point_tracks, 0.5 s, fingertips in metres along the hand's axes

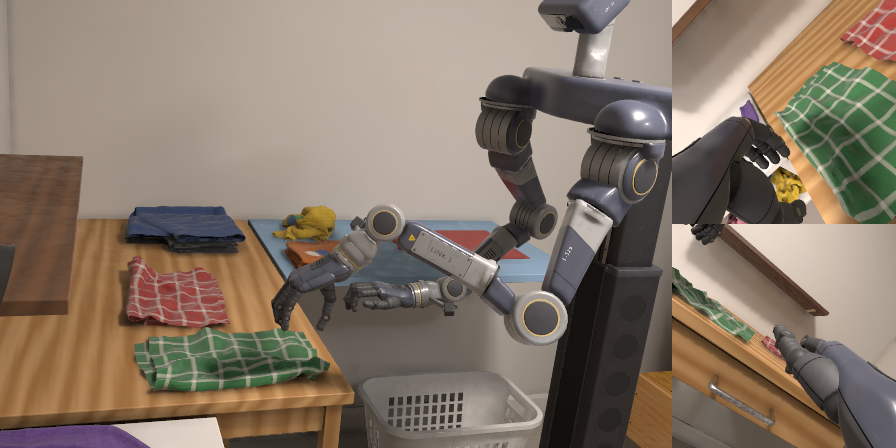R 53 223 1730, -74 68 -2, -61 -68 -40, 0, tips 64 96 79, 23 83 106, 5 88 114, -13 80 106, -32 71 92. L -60 176 1358, -16 95 26, 98 12 15, 51, tips 14 -14 124, 21 -79 125, 4 -80 125, -12 -80 121, -28 -82 110. Base. Camera 1493, 9 -96 -27
0: (396.5, 284.7, 1.732)
1: (360.7, 322.9, 1.734)
2: (355.5, 317.5, 1.726)
3 thumb: (0.064, 0.096, 0.079)
4 index: (0.023, 0.083, 0.106)
5 middle: (0.005, 0.088, 0.114)
6 ring: (-0.013, 0.080, 0.106)
7 little: (-0.032, 0.071, 0.092)
10: (312.0, 257.9, 1.327)
11: (321.1, 322.5, 1.364)
12: (282.4, 318.4, 1.353)
13 thumb: (0.014, -0.014, 0.124)
14 index: (0.021, -0.079, 0.125)
15 middle: (0.004, -0.080, 0.125)
16 ring: (-0.012, -0.080, 0.121)
17 little: (-0.028, -0.082, 0.110)
base: (0.000, 0.000, 0.000)

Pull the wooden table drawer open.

0: (390.7, 299.2, 1.725)
1: (352.1, 334.9, 1.723)
2: (347.3, 329.0, 1.715)
3 thumb: (0.065, 0.096, 0.080)
4 index: (0.023, 0.080, 0.105)
5 middle: (0.005, 0.084, 0.111)
6 ring: (-0.013, 0.079, 0.106)
7 little: (-0.031, 0.068, 0.091)
10: (311.9, 257.9, 1.327)
11: (321.0, 322.5, 1.364)
12: (282.3, 318.4, 1.353)
13 thumb: (0.015, -0.014, 0.124)
17 little: (-0.028, -0.082, 0.109)
